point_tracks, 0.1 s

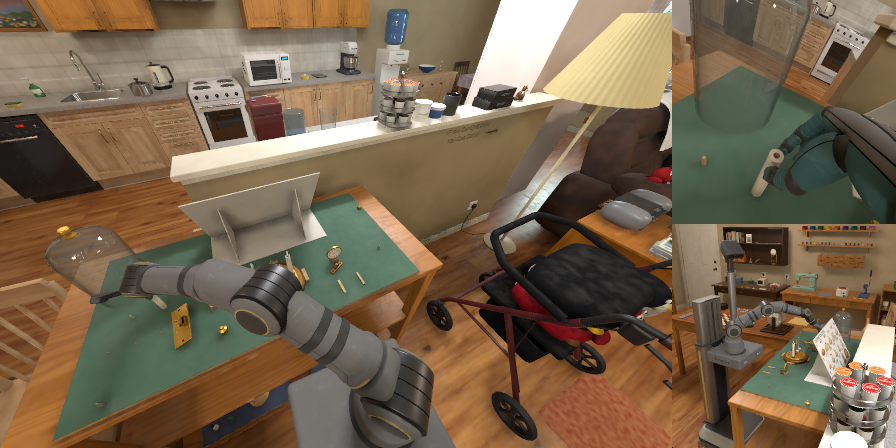R -517 192 626, -37 77 52, -37 -63 68, 4, tips 13 28 104, 14 53 105, 5 36 61. Base. Camera 659, 0 -73 -68
0: (147.1, 262.5, 0.564)
1: (149.2, 295.4, 0.618)
2: (150.8, 288.3, 0.634)
3: (0.013, 0.028, 0.104)
4: (0.014, 0.053, 0.105)
5: (0.005, 0.036, 0.061)
base: (0.000, 0.000, 0.000)

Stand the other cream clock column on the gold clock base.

0: (144.0, 258.8, 0.554)
1: (146.5, 292.0, 0.610)
2: (148.0, 285.9, 0.623)
3: (0.013, 0.033, 0.103)
4: (0.014, 0.049, 0.104)
5: (0.005, 0.036, 0.059)
